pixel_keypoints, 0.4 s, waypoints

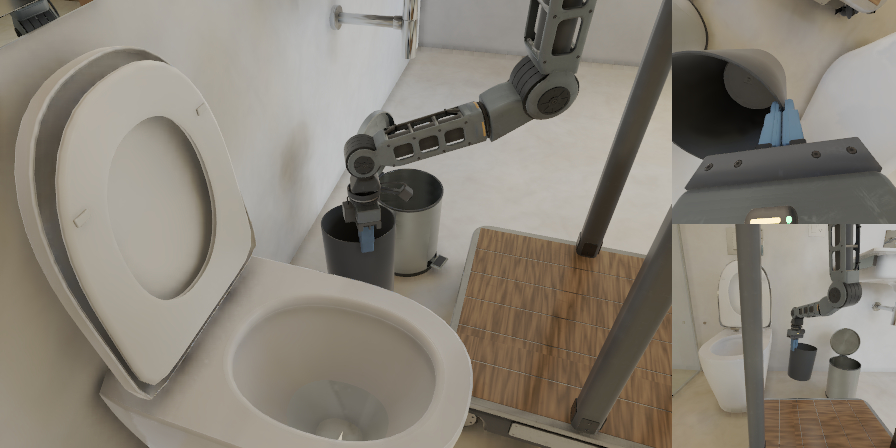R 69 46 1160, 7 81 58, 17 56 -81, 6. Camera 1145, -5 -75 -66

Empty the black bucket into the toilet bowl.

R536390443536469432537474434
